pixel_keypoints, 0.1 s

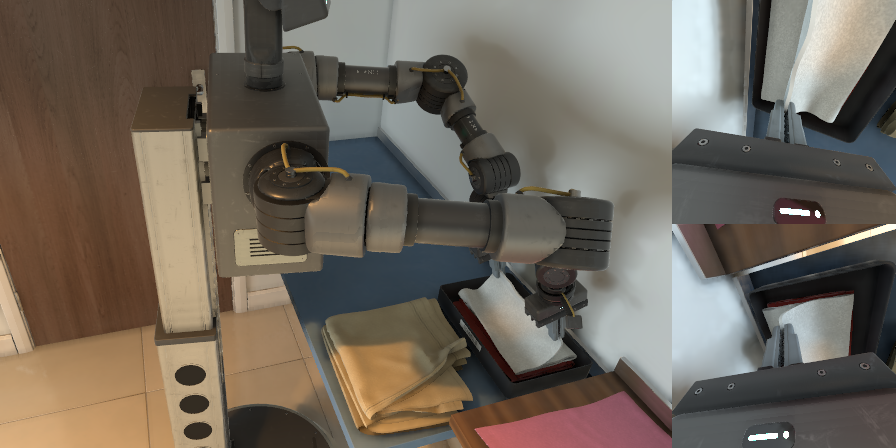R 456 225 1160, 25 74 62, -92 39 -9, 4. L 386 112 1331, 26 74 62, -92 39 -9, 3. Base. Camera 924, 5 -83 -56

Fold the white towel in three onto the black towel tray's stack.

R720608508728660508715669508 L659519507661574507667571506 B500500500
